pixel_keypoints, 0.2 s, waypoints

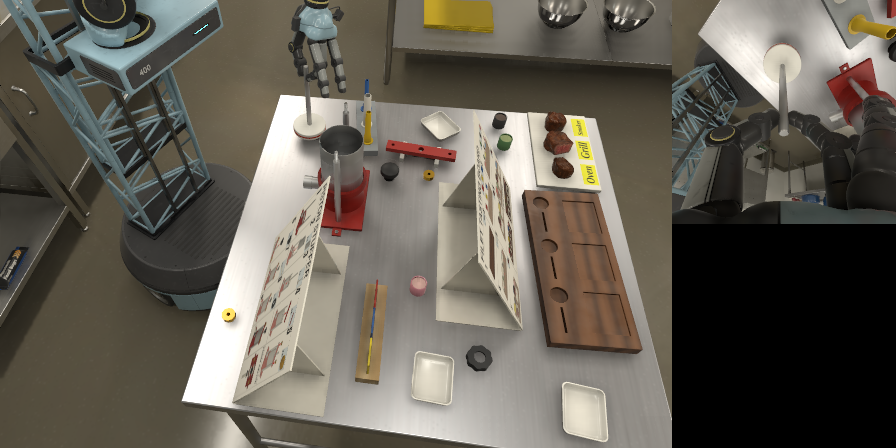R -79 -406 1276, -17 71 68, 67 59 -45, 7, tips 0 -17 175, 30 108 170, 0 13 177, -30 109 169. Base. Camera 1024, -2 -59 -81

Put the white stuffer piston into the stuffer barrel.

R476200493468265492472269495t500524488i500495503m500463478r500492505
